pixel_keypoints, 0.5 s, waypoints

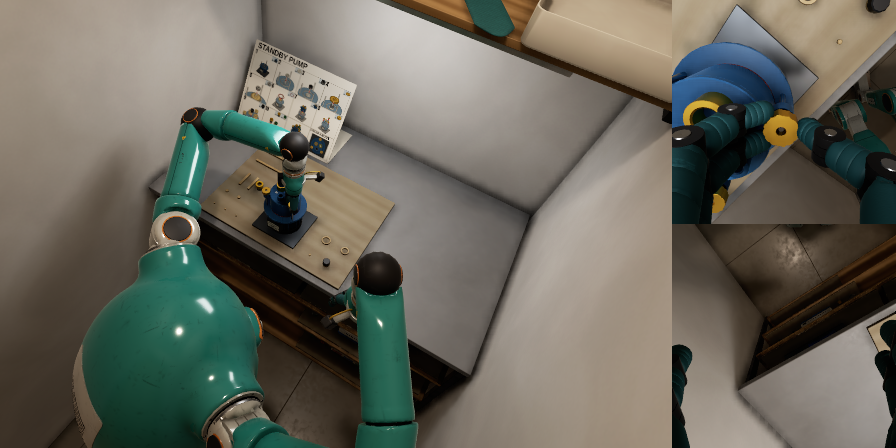R 39 210 821, -11 57 82, -49 -75 45, 126, tips 0 -75 146, 12 74 147, -12 74 147. L -125 -57 1201, -11 56 82, 12 83 -55, 15, tips 0 17 145, 12 -15 147, -12 -16 147. Base. Camera 1145, 11 -57 -82

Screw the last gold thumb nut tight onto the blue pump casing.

R528620500 L456428500452471505459467495t500488495i500510497m500511496 B500500500
